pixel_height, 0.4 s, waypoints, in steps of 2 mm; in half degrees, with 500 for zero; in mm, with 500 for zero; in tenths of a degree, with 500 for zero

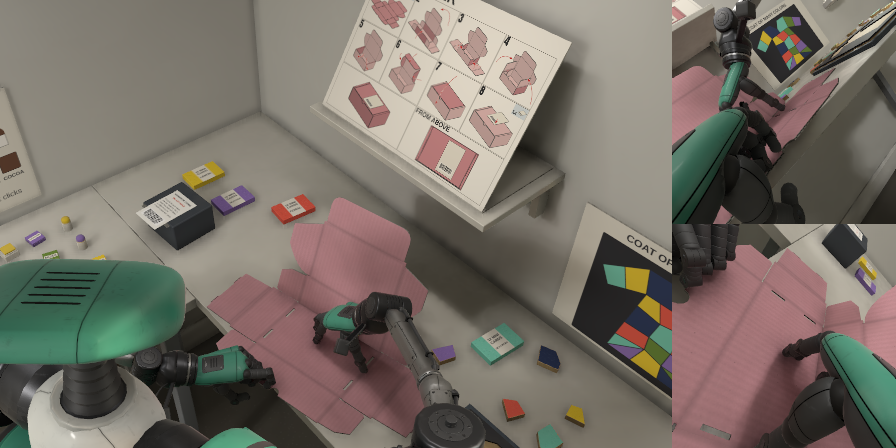R 14 1155 884, 3 100 0, -74 3 67, 96, tips 15 -12 123, 24 105 125, 5 111 124, -10 40 66, -22 39 60. L -140 1181 806, 57 82 9, -81 57 -10, 22, tips 16 -21 107, 17 -73 107, 6 -43 74, -10 -40 66, -21 -39 60. Base. Camera 1972, 0 68 74, 100 0 0

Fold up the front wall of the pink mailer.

R340356403495500497493t500500500i500501500m501486503r500500500l500500500 L265384396500518500501t500500500i499500500m500500500r500500500l500500499 B500500500
